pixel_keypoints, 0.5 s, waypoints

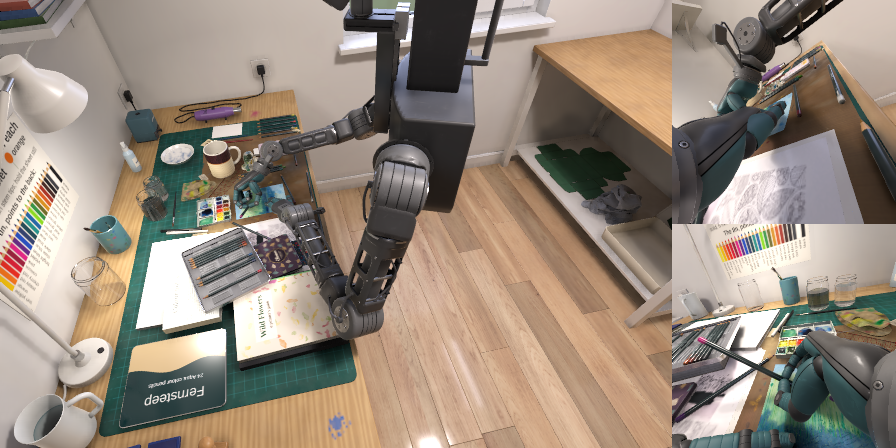R -306 -49 1289, 12 99 5, -99 12 -4, 0, tips 18 37 106, 19 53 108, 7 45 63, -10 43 56. L -174 -12 1299, -10 49 87, 56 75 -36, 21, tips 55 -104 75, 24 -134 108, 5 -146 109, -15 -135 107. Base. Camera 1678, -5 -67 -75

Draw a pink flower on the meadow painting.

R406426501414477502408478502t502517489i503485491r500500500 L450469507454502506450494503t500500500i500509507m500502502r500504503 B500500500
